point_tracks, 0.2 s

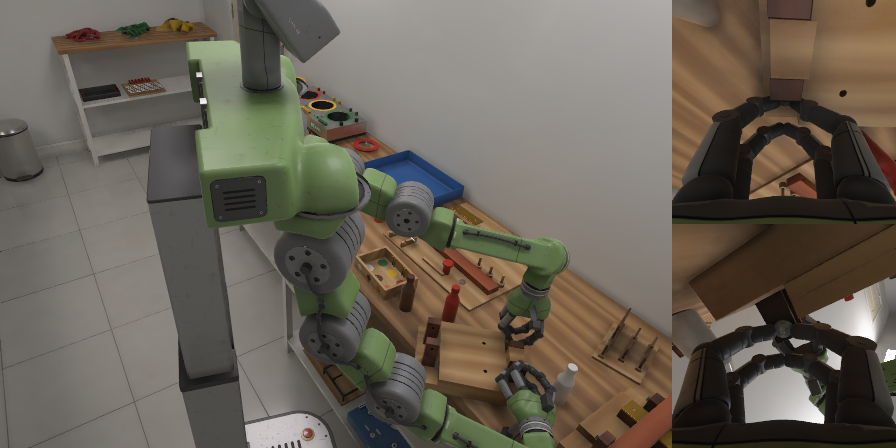R 421 330 1069, 19 -47 86, -86 -50 -8, 13, tips 18 -15 132, 18 14 132, -18 6 131, -18 -6 131. L 438 272 1163, -5 81 59, -98 -15 13, 8, tips 18 12 146, 18 -11 145, -18 -5 145, -18 5 145. Base. Camera 961, 4 -80 -59
0: (531.4, 413.3, 0.966)
1: (528.6, 373.2, 1.070)
2: (516.5, 366.2, 1.068)
3: (0.018, -0.015, 0.132)
4: (0.018, 0.014, 0.132)
5: (-0.018, 0.006, 0.131)
6: (-0.018, -0.006, 0.131)
10: (528.5, 299.5, 1.092)
11: (508.6, 333.4, 1.165)
12: (520.2, 335.5, 1.161)
13: (0.018, 0.012, 0.146)
14: (0.018, -0.011, 0.145)
15: (-0.018, -0.005, 0.145)
16: (-0.018, 0.005, 0.145)
base: (0.000, 0.000, 0.000)

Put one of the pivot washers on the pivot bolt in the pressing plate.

0: (531.4, 413.3, 0.966)
1: (529.0, 373.4, 1.070)
2: (516.1, 366.0, 1.068)
3: (0.018, -0.016, 0.132)
4: (0.018, 0.016, 0.132)
5: (-0.018, 0.008, 0.131)
6: (-0.018, -0.008, 0.131)
10: (528.4, 299.6, 1.092)
11: (510.2, 333.8, 1.164)
12: (518.6, 335.3, 1.161)
13: (0.018, -0.011, 0.134)
14: (0.018, 0.017, 0.130)
15: (-0.018, 0.022, 0.128)
16: (-0.018, -0.022, 0.127)
